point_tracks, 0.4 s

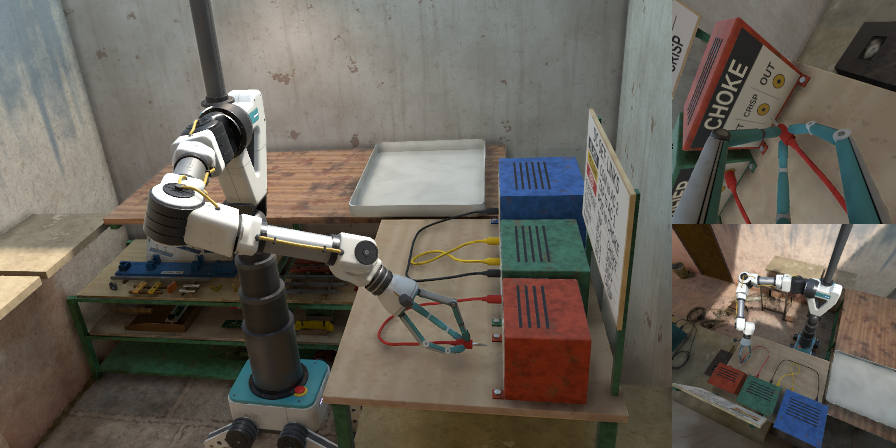R 262 243 1303, 80 59 11, -56 67 48, 14, tips 0 -11 197, 13 6 198, -13 6 198. Base. Camera 867, -11 -89 -43
0: (415.8, 307.2, 1.290)
1: (466.7, 335.5, 1.295)
2: (456.0, 345.0, 1.311)
3: (0.000, -0.011, 0.197)
4: (0.013, 0.006, 0.198)
5: (-0.013, 0.006, 0.198)
base: (0.000, 0.000, 0.000)

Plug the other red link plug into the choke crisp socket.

0: (421.5, 308.3, 1.286)
1: (475.5, 334.2, 1.286)
2: (459.3, 348.6, 1.311)
3: (0.000, 0.010, 0.189)
4: (-0.026, -0.011, 0.178)
5: (0.026, -0.010, 0.178)
